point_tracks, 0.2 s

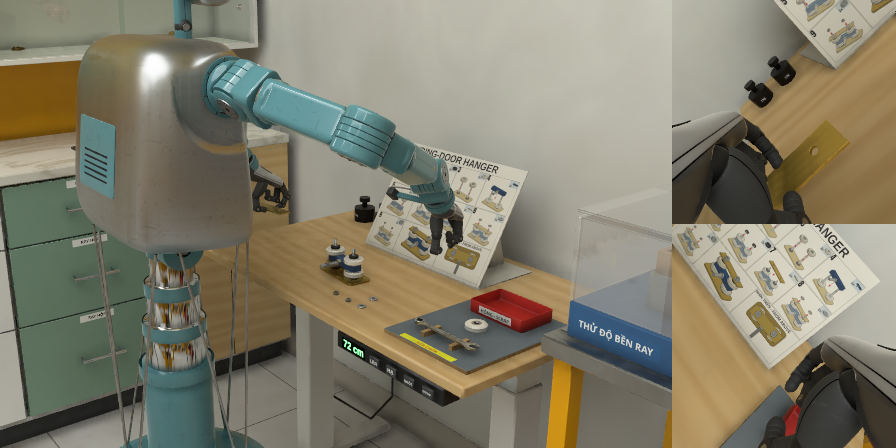R 237 62 1815, 0 95 31, 62 -24 75, 19, tips 17 23 106, 17 70 108, 6 44 74. L -177 -32 2277, 0 95 30, -81 18 -57, 17, tips 17 -24 107, 17 -68 108, 6 -45 63. Base. Camera 749, 0 -95 -31
0: (446.8, 198.4, 1.778)
1: (439.5, 253.9, 1.800)
2: (448.9, 249.2, 1.829)
3: (0.017, 0.023, 0.106)
4: (0.017, 0.070, 0.108)
5: (0.006, 0.044, 0.074)
10: (268.9, 168.2, 2.241)
11: (264.2, 212.3, 2.267)
12: (275.7, 210.0, 2.288)
13: (0.017, -0.024, 0.107)
14: (0.017, -0.068, 0.108)
15: (0.006, -0.045, 0.063)
base: (0.000, 0.000, 0.000)

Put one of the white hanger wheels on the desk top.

0: (446.9, 198.3, 1.778)
1: (439.6, 253.9, 1.800)
2: (449.0, 249.1, 1.829)
3: (0.016, 0.023, 0.106)
4: (0.017, 0.071, 0.108)
10: (265.6, 177.6, 2.263)
11: (263.5, 220.7, 2.292)
12: (270.2, 219.3, 2.305)
13: (0.018, -0.030, 0.104)
14: (0.019, -0.059, 0.104)
15: (0.006, -0.044, 0.064)
